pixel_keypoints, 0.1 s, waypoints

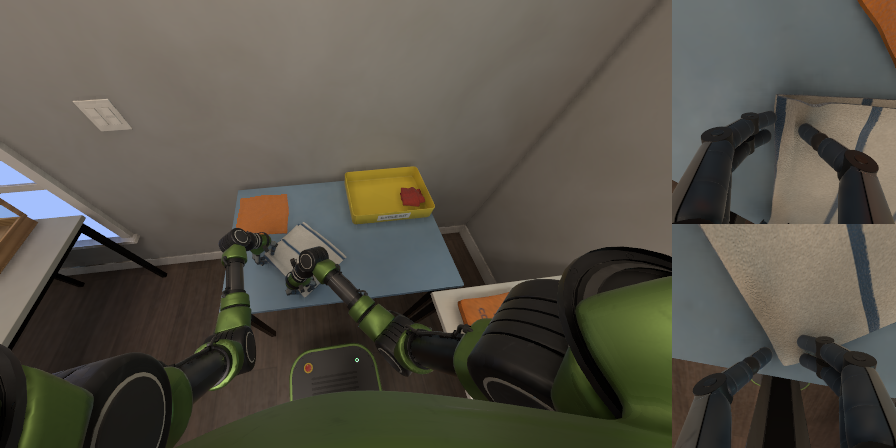R -135 262 893, 0 55 83, 90 -36 24, 28, tips 0 -21 145, 12 23 146, -12 24 146. L -296 142 971, 0 56 83, 67 -62 42, 26, tips 0 25 145, 12 -17 147, -12 -21 147. Base. Head -8 56. Camera 1698, 0 -56 -83

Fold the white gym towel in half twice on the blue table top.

R460583496457603494472592499t500490500i500508500m500507500 L423529496435542500424557493t500507501i500487500m500492500 B500500500 E497498
